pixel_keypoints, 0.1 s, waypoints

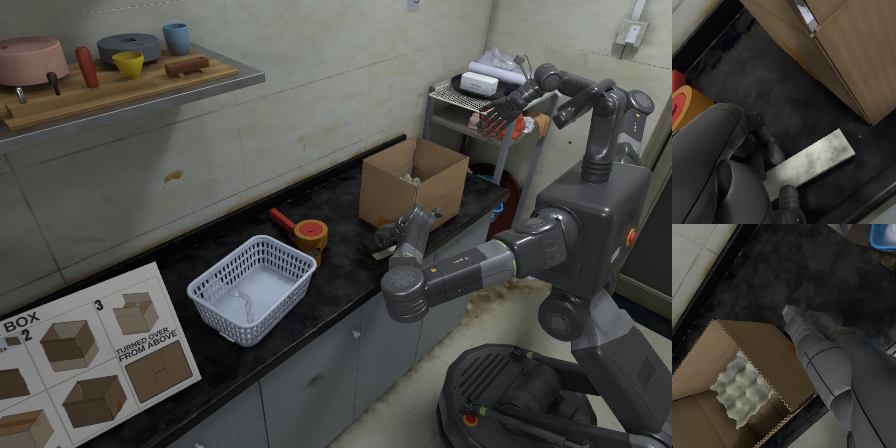R 485 -343 1471, -83 54 -10, -1 16 99, 30, tips 55 104 74, 27 144 97, 4 154 102, -18 145 97, -40 123 85. L 171 88 1408, -3 80 60, 58 50 -65, 11, tips 17 -28 107, 18 -64 108, 6 -44 65, -10 -41 58, -22 -41 53. Base. Camera 934, 2 -80 -60

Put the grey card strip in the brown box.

R674315500647340503643347497t500500501i500499501m500499500r500499501l500501499 L556461462554512467550507462t501497498i501503498m500501501r500500500l501500500 B500500500
